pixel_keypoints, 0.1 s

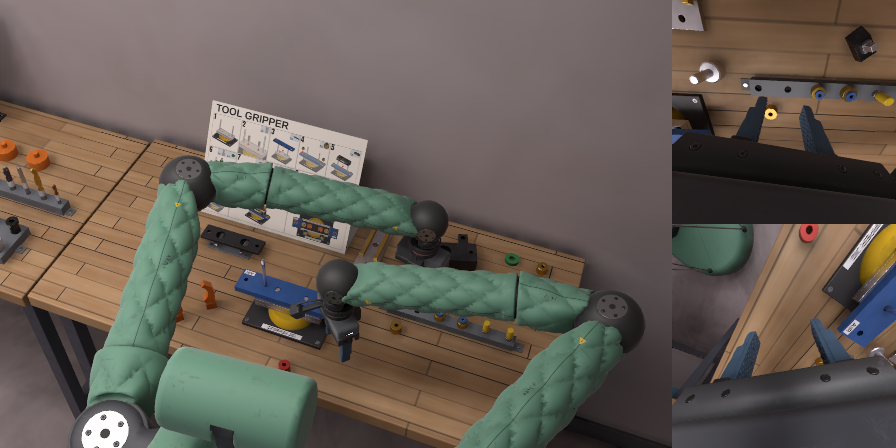R 4 252 1714, 0 67 74, -39 -68 62, 66. L 189 134 1845, -1 67 74, 85 40 -35, 43. Base. Camera 1566, 0 -68 -74

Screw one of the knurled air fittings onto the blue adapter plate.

R501625500 L604550496611606497585594494 B500500500
